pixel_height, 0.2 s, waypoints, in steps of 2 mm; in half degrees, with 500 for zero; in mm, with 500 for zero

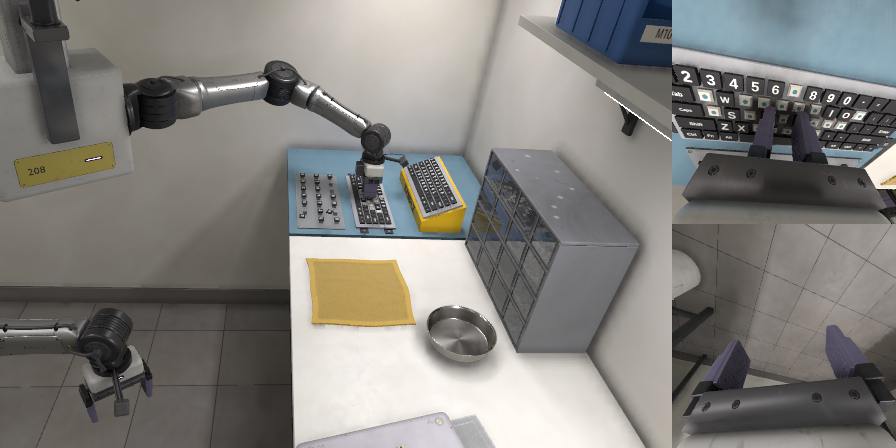R -340 896 673, 0 100 0, -79 0 -61, 94. L 176 814 1412, 0 100 -5, 9 -5 -99, 24. Camera 1591, 5 55 83, 100 -9 0

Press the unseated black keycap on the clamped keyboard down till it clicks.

R118398347 L367195380500500500501
